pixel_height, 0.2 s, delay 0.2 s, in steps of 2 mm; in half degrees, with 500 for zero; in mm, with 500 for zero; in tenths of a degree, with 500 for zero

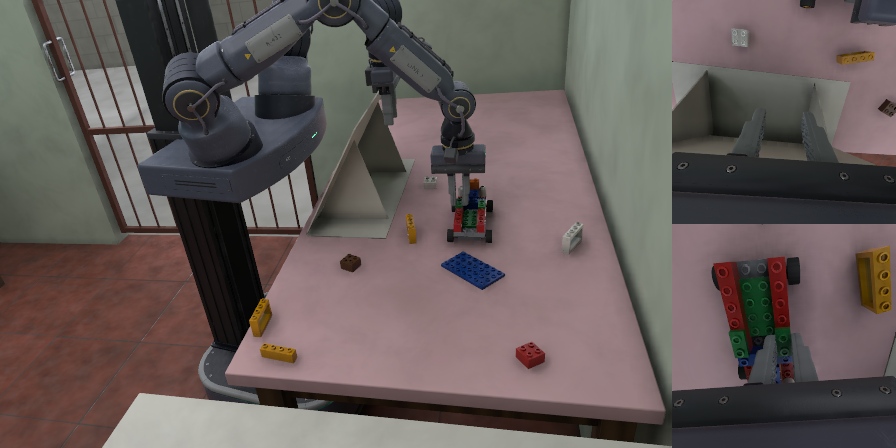R 192 608 1094, 0 100 0, -97 0 24, 15. L 65 446 1227, 0 100 0, -25 0 -97, 38. Base. Camera 1417, -7 50 86, 99 14 0

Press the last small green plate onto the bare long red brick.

R458201401500500500485 L390115486500500500500 B500500500
